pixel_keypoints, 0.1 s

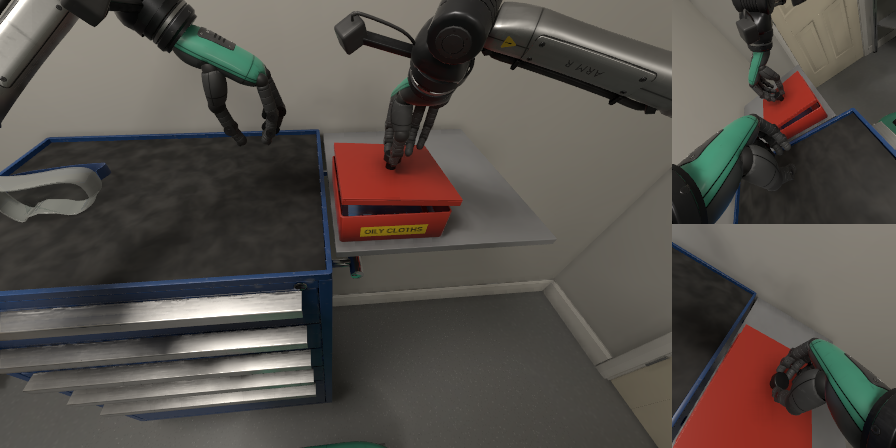R 96 -118 446, -7 72 69, 8 -68 73, 20, tips 15 30 124, 22 65 126, 3 64 125, -12 60 121, -28 61 109. L -123 -132 400, 2 70 72, -98 14 -11, 21, tips 15 -29 124, 21 -65 125, 4 -65 125, -13 -65 121, -28 -67 109. Base. Head -6 39. Camera 1306, 1 -70 -71

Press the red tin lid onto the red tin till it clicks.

R573280502555403514553393489t504525491i498483494m501492497r500500500l500500500 L392224500401369499432364500t500500500i500499500r500500500l500500500 B500500500
